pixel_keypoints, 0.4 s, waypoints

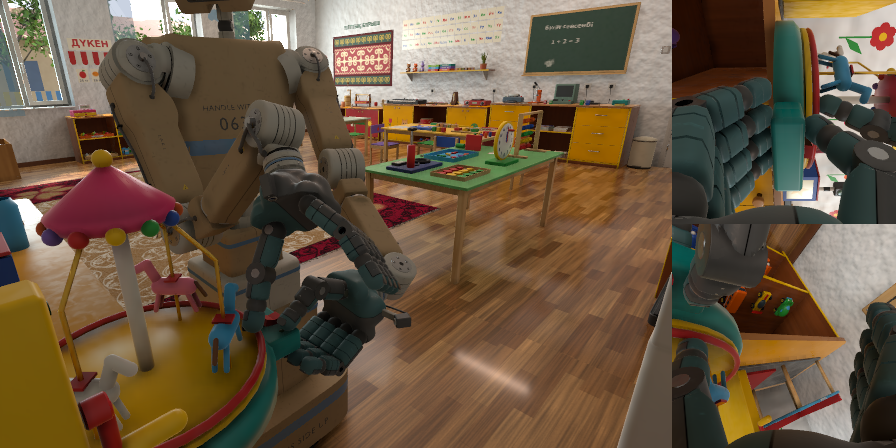R -28 94 526, 25 91 -32, 91 -34 -25, 156, tips 0 -97 180, 43 93 184, 14 93 184, -14 93 184, -43 93 184. L -64 176 617, -68 27 -68, -2 -94 -34, 30, tips 0 34 180, 43 -23 183, 14 -23 183, -14 -23 183, -43 -23 183. Camera 1107, -2 -94 -34

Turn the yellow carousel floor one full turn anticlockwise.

R422468575392607591492550574t500501501i500500500m500500500r500500500l500500500 L509620500457652503459681495t500485496i500507498m500507498r500507498l500507498
